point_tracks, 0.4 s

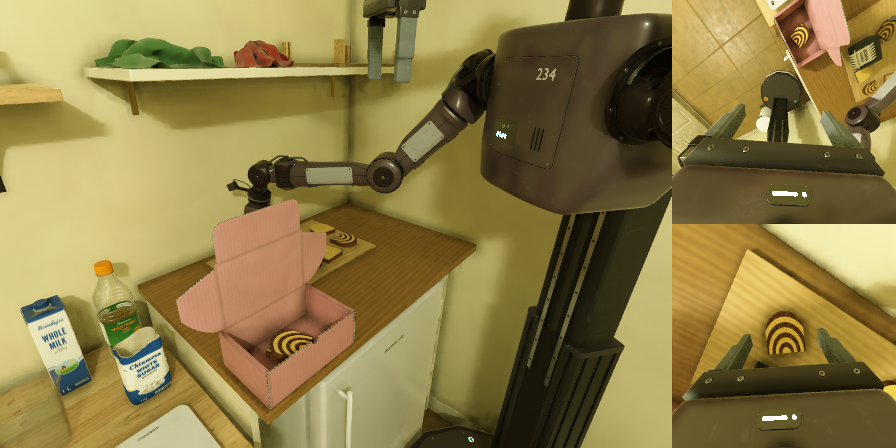R -257 38 1116, -21 88 42, 13 -41 91, 94. L 74 -220 516, 0 91 41, -20 -40 89, 110. Base. Camera 1472, 0 -91 -41
0: (257.4, 200.2, 1.065)
1: (246.5, 243.3, 1.064)
2: (258.8, 227.4, 1.168)
10: (391.5, -28.8, 0.466)
11: (372.7, 70.0, 0.574)
12: (402.8, 72.0, 0.458)
base: (0.000, 0.000, 0.000)

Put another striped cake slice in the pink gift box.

0: (258.4, 207.8, 1.071)
1: (247.9, 250.8, 1.070)
2: (259.5, 234.0, 1.174)
10: (391.6, -28.8, 0.466)
11: (372.6, 69.9, 0.574)
12: (402.8, 72.0, 0.458)
